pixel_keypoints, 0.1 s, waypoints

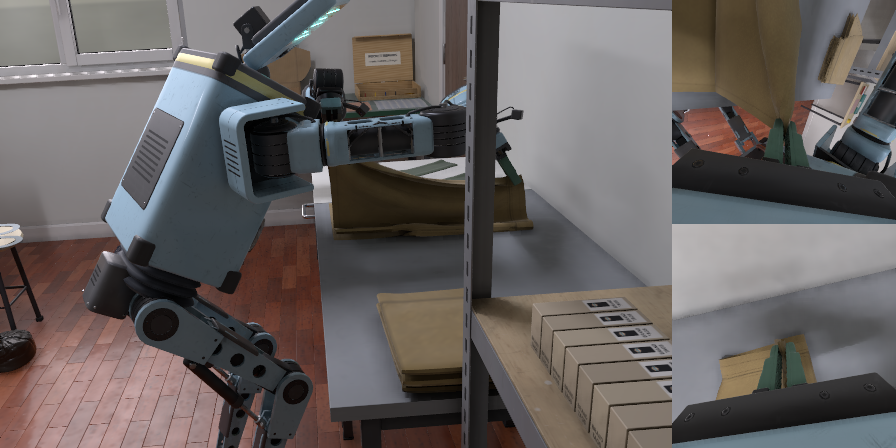R 435 -108 1600, 54 84 7, -6 12 -99, 8. L -4 -167 1556, 8 90 -43, 0 -43 -90, 5. Base. Camera 570, -5 -94 -34

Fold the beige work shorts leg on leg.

R653363489677426486680426490 L493320486497377484497388489 B500500500
